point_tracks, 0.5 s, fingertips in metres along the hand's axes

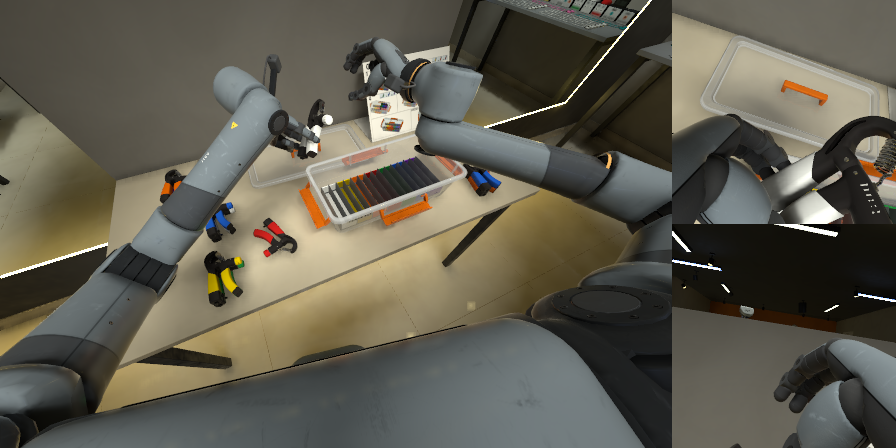R 37 -310 495, -64 1 77, -5 -100 -4, 44, tips 16 16 123, 26 76 124, 6 77 125, -13 40 66. L -76 -219 605, 77 20 61, 59 15 -79, 51, tips 17 -12 123, 26 -78 125, 6 -82 124, -13 -42 57. Base. Camera 656, 0 -56 -83
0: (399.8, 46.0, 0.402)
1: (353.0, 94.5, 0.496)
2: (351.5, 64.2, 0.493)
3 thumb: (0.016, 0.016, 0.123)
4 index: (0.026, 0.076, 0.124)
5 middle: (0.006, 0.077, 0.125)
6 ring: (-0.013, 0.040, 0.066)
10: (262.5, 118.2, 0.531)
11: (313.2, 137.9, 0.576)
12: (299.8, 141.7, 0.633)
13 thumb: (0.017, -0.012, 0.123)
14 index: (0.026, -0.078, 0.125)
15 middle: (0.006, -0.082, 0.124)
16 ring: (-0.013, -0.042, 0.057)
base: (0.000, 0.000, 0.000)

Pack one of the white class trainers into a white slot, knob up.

0: (388.1, 52.7, 0.419)
1: (344.8, 97.9, 0.513)
2: (343.4, 68.5, 0.510)
3 thumb: (0.017, 0.016, 0.123)
4 index: (0.026, 0.077, 0.124)
10: (273.9, 112.9, 0.520)
11: (323.7, 120.2, 0.574)
12: (311.6, 131.2, 0.618)
13 thumb: (0.021, -0.045, 0.116)
14 index: (0.025, -0.060, 0.121)
15 middle: (0.006, -0.068, 0.121)
16 ring: (-0.013, -0.041, 0.057)
